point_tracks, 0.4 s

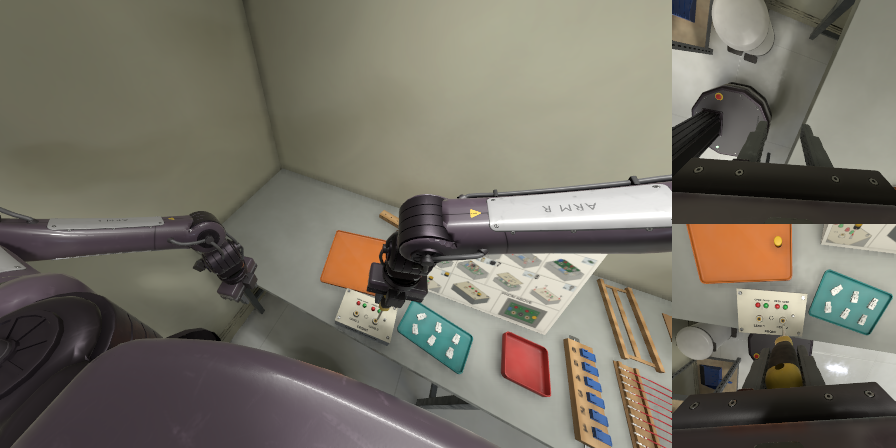R 121 179 529, -1 64 77, 98 17 -13, 33. L -262 206 676, 0 64 77, 23 -75 62, 42. Base. Head 20 50. Camera 755, 0 -64 -77
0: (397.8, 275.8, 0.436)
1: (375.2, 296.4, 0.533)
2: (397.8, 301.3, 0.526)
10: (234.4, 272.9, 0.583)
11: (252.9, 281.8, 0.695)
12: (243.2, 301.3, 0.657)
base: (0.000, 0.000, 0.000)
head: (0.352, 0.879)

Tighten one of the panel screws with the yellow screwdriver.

0: (387.5, 266.0, 0.449)
1: (374.6, 291.6, 0.539)
2: (382.2, 288.9, 0.543)
10: (234.5, 272.7, 0.583)
11: (253.0, 281.7, 0.695)
12: (243.3, 301.2, 0.657)
